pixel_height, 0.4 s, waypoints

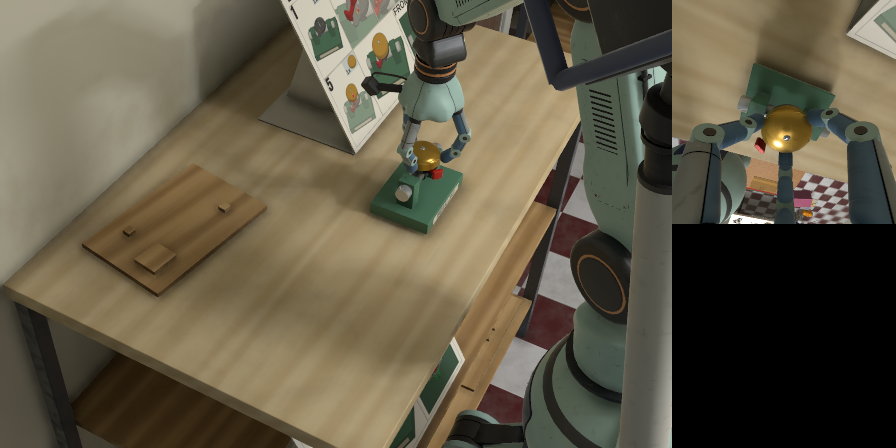R 166 932 1120, 0 100 0, 61 0 79, 52, tips 0 -33 147, 35 17 146, -26 17 146. Base. Camera 1031, 2 70 72, 100 -3 0

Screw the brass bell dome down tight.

R423152099501542501486t500510497i484499497m508490496
